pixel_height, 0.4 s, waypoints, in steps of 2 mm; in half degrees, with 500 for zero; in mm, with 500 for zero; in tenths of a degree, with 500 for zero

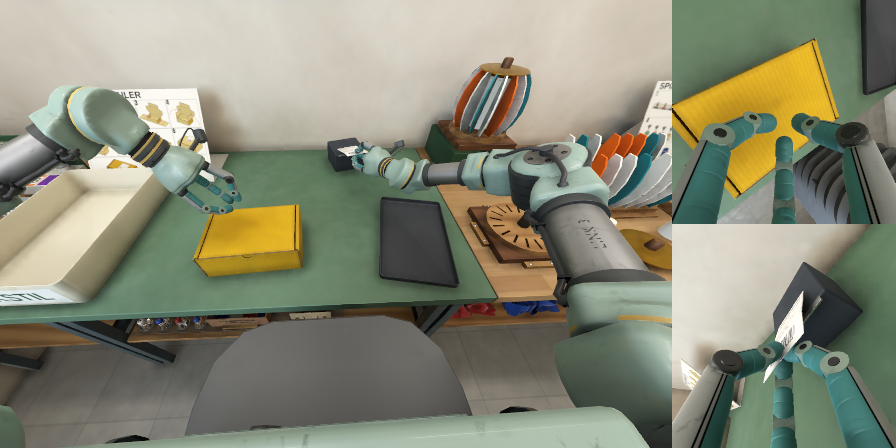R 76 406 690, -46 24 86, 7 97 -23, 0, tips 0 -9 147, 5 3 146, -6 3 146. L -243 345 385, 51 85 13, 82 -53 21, 17, tips 0 17 147, 14 -9 147, -14 -8 147. Base. Camera 1330, 0 74 67, 100 0 0

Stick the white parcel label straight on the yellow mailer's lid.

R350156478500500500501t500513493i485492490m515492490 L228200491500500500501t500500500i500500500m500500500 B500500500
